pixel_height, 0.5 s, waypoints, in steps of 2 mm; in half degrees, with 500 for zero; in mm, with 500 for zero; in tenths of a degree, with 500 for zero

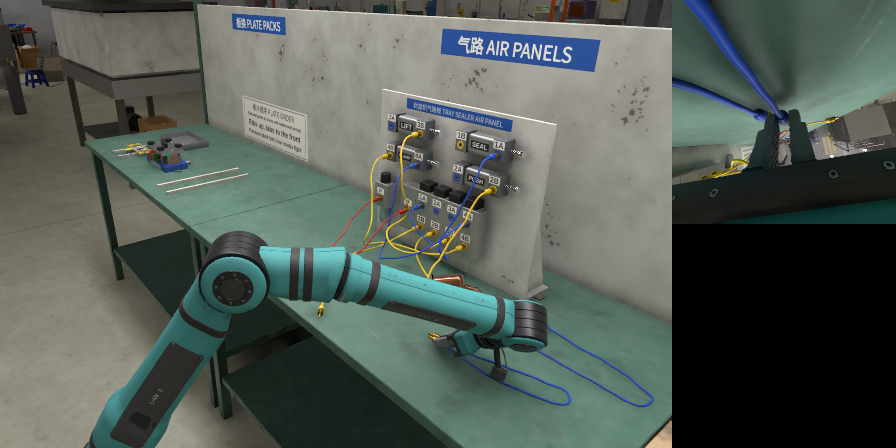R 240 720 962, -54 60 59, -75 -1 -67, 13. Base. Camera 1597, 0 41 91, 100 0 0

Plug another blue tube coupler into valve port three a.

R420270510501563500487 B500500500
